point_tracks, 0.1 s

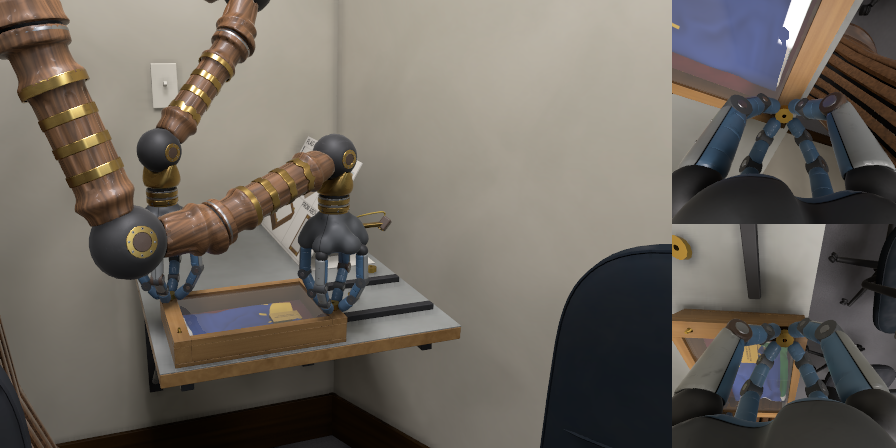R -6 147 1303, -1 96 28, -37 26 -89, 23, tips 0 -21 179, 22 0 180, 0 22 180, -21 0 179. L -334 133 1339, -1 96 28, -3 28 -96, 24, tips 0 22 177, 22 1 179, 0 -21 178, -21 0 179. Base. Camera 587, 1 -96 -29
0: (332.4, 240.0, 1.269)
1: (335.7, 294.9, 1.323)
2: (327.5, 303.0, 1.284)
3: (0.000, -0.021, 0.179)
4: (0.022, 0.000, 0.180)
5: (0.000, 0.022, 0.180)
6: (-0.021, 0.000, 0.179)
10: (163.7, 232.0, 1.305)
11: (164.5, 293.7, 1.318)
12: (170.4, 285.5, 1.360)
13: (0.000, 0.022, 0.177)
14: (0.022, 0.001, 0.179)
15: (0.000, -0.021, 0.178)
16: (-0.021, 0.000, 0.179)
base: (0.000, 0.000, 0.000)

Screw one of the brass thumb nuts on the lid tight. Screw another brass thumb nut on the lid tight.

0: (332.4, 240.4, 1.270)
1: (334.7, 294.9, 1.325)
2: (328.5, 303.7, 1.283)
3: (0.000, -0.023, 0.178)
4: (0.023, 0.000, 0.179)
5: (0.000, 0.023, 0.179)
6: (-0.023, 0.000, 0.178)
10: (163.7, 231.7, 1.305)
11: (165.7, 293.7, 1.317)
12: (169.2, 284.9, 1.361)
13: (0.000, 0.024, 0.177)
14: (0.024, 0.001, 0.178)
15: (0.000, -0.023, 0.177)
16: (-0.023, 0.000, 0.178)
